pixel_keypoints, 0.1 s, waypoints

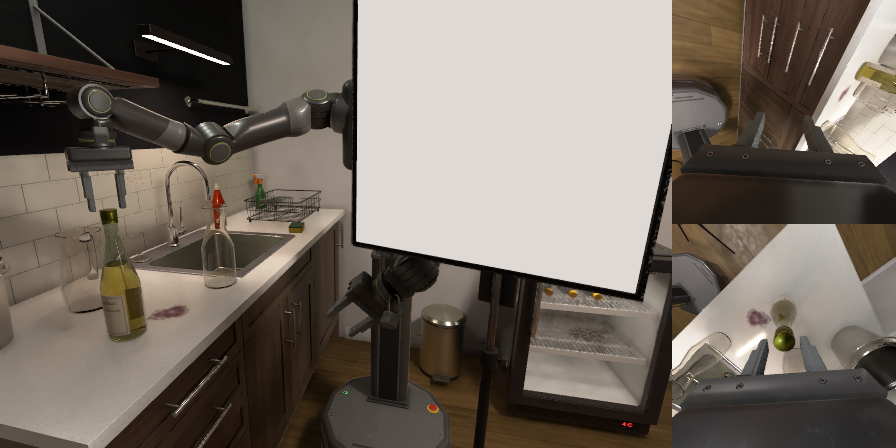R -493 -42 757, 0 97 23, -73 16 -67, 45. L 16 211 759, -64 60 48, -73 -66 -17, 55. Camera 1359, -1 -97 -24

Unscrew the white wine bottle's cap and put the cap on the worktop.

R262390500289473501254478501 L545602500494628500519659500
